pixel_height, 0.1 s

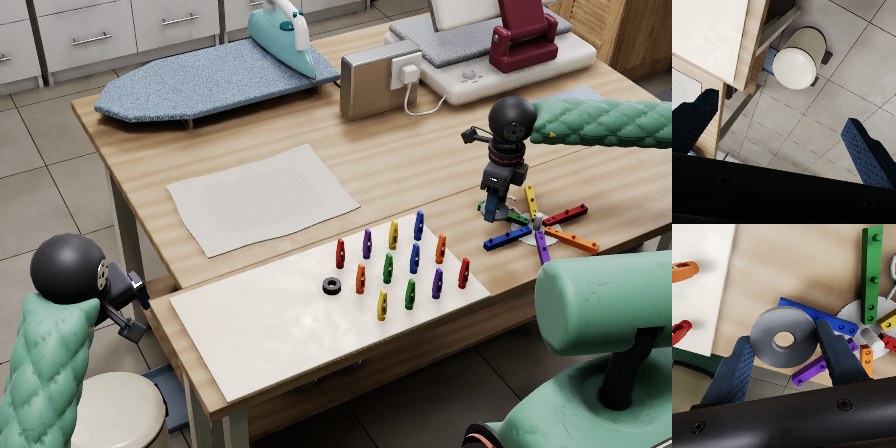R 349 1102 1356, 0 100 0, 47 0 88, 56. L -298 919 846, 0 91 41, -77 26 -58, 110. Base. Camera 1214, 2 65 76, 100 -3 0

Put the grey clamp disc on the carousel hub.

R521198109500509500490 L106325295 B500500500
